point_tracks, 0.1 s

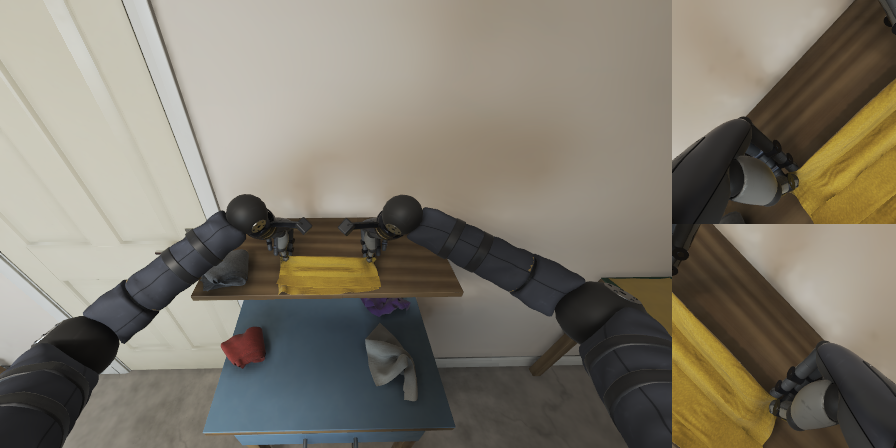R 84 79 673, 0 80 60, -22 -59 78, 0, tips 15 37 125, 22 50 126, 4 49 126, -13 47 121, -28 49 109. L -129 78 674, -1 80 60, -19 59 -78, 0, tips 16 -38 125, 23 -52 126, 4 -47 125, -13 -47 121, -28 -48 110. Base. Head 0 38. Camera 1639, 0 -79 -62
0: (371.2, 215.8, 0.601)
1: (368.6, 256.2, 0.665)
2: (366.1, 251.0, 0.681)
3: (0.015, 0.037, 0.125)
4: (0.022, 0.050, 0.126)
5: (0.004, 0.049, 0.126)
6: (-0.013, 0.047, 0.121)
7: (-0.028, 0.049, 0.109)
10: (279.7, 215.1, 0.602)
11: (283.9, 255.5, 0.667)
12: (286.5, 250.3, 0.682)
13: (0.016, -0.038, 0.125)
14: (0.023, -0.052, 0.126)
15: (0.004, -0.047, 0.125)
16: (-0.013, -0.047, 0.121)
17: (-0.028, -0.048, 0.110)
base: (0.000, 0.000, 0.000)
head: (-0.002, 0.664)

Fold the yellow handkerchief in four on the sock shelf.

0: (372.6, 212.2, 0.584)
1: (369.9, 254.1, 0.649)
2: (367.3, 248.8, 0.664)
3: (0.016, 0.052, 0.120)
4: (0.020, 0.042, 0.122)
5: (0.004, 0.044, 0.124)
7: (-0.027, 0.050, 0.109)
10: (277.6, 212.2, 0.585)
11: (282.1, 253.8, 0.650)
12: (284.9, 248.4, 0.665)
13: (0.017, -0.052, 0.120)
14: (0.021, -0.042, 0.122)
15: (0.005, -0.044, 0.123)
head: (0.000, 0.663)
